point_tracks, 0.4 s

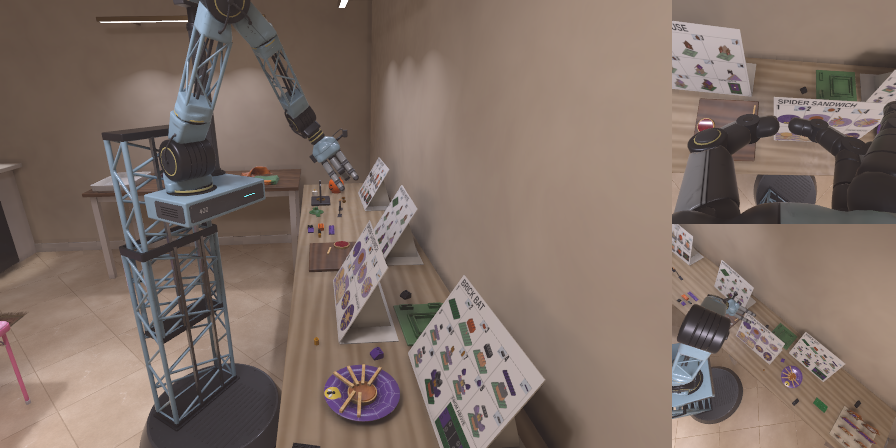R 45 -173 1481, 61 74 28, 5 31 -95, 10, tips 0 -18 158, 30 125 157, 0 16 160, -30 125 157. Base. Camera 792, -2 -94 -34
0: (327.4, 151.5, 1.448)
1: (346.8, 176.1, 1.496)
2: (347.4, 177.7, 1.467)
3: (0.000, -0.018, 0.158)
4: (0.030, 0.125, 0.157)
5: (0.000, 0.016, 0.160)
6: (-0.030, 0.125, 0.157)
base: (0.000, 0.000, 0.000)

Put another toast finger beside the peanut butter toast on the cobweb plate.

0: (323.8, 165.0, 1.529)
1: (340.3, 186.7, 1.596)
2: (343.1, 188.2, 1.568)
4: (0.030, 0.124, 0.157)
